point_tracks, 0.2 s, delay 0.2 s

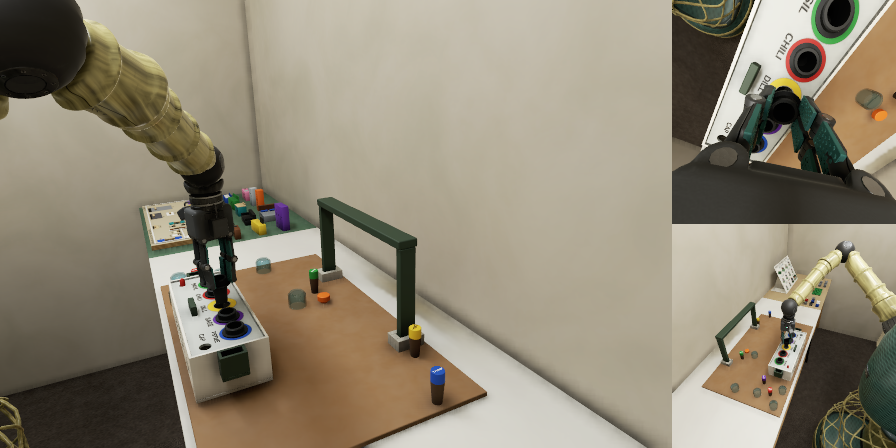R -246 105 933, 6 95 30, 76 -24 60, 34. Base. Camera 538, -5 -95 -30
0: (208.4, 218.1, 0.897)
1: (204.5, 277.4, 0.916)
2: (228.3, 269.5, 0.949)
base: (0.000, 0.000, 0.000)

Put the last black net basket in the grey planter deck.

0: (210.5, 234.7, 0.907)
1: (206.8, 292.8, 0.927)
2: (229.8, 284.7, 0.959)
